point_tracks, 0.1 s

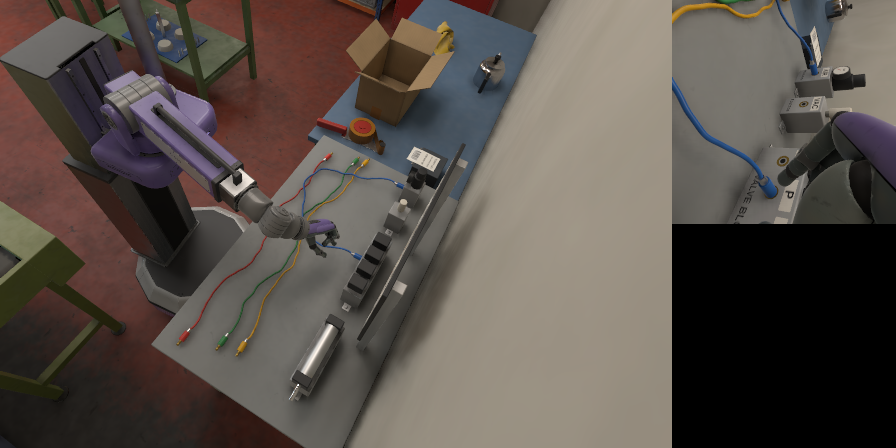R -22 71 1135, 39 75 53, 59 -65 48, 16, tips 15 23 122, 15 72 123, 6 36 87, -9 31 78, -18 32 70. Base. Camera 1126, 10 -51 -86
0: (310.4, 216.2, 1.071)
1: (323.8, 250.7, 1.126)
2: (331.1, 242.4, 1.144)
3: (0.015, 0.023, 0.122)
4: (0.015, 0.072, 0.123)
5: (0.006, 0.036, 0.087)
6: (-0.009, 0.031, 0.078)
7: (-0.018, 0.032, 0.070)
base: (0.000, 0.000, 0.000)

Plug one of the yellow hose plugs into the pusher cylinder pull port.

0: (305.8, 221.5, 1.060)
1: (315.4, 258.4, 1.110)
2: (324.4, 251.2, 1.127)
3: (0.014, 0.022, 0.122)
7: (-0.018, 0.032, 0.071)
